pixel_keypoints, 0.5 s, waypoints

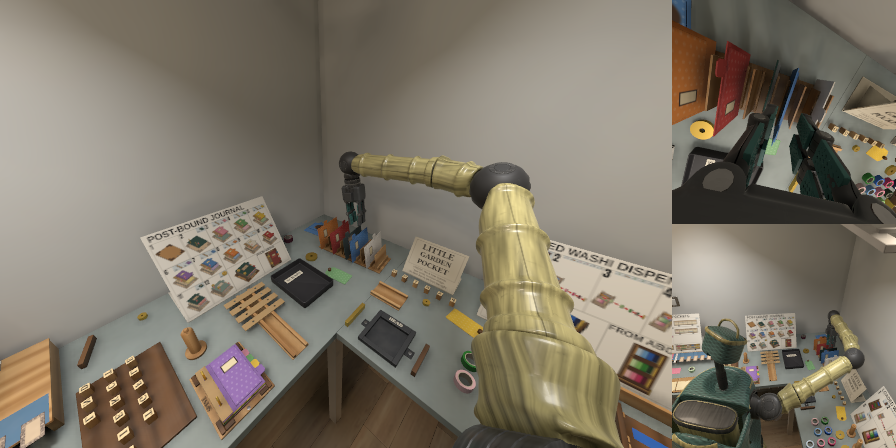R 87 -20 938, 14 91 39, 82 11 -56, 29. Base. Head -29 30. Camera 635, 0 -87 -50

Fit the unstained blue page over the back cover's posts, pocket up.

R516456509516496509526497509 B500500500
